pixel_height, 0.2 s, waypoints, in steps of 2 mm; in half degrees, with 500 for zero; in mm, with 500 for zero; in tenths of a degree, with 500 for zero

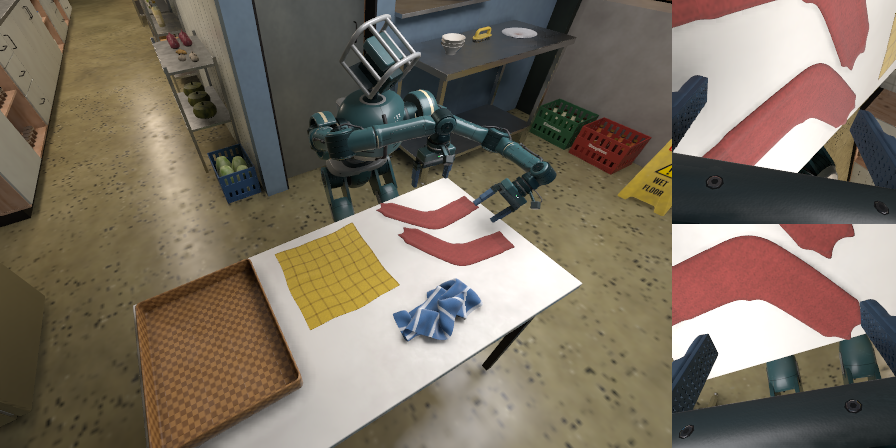R 292 685 851, 0 100 0, -93 0 -37, 110. L 507 814 821, -71 70 -10, -70 -71 2, 110. Base. Camera 1700, -3 72 69, 100 4 0

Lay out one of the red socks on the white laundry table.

R429178507 L487214442511494479500 B500500500
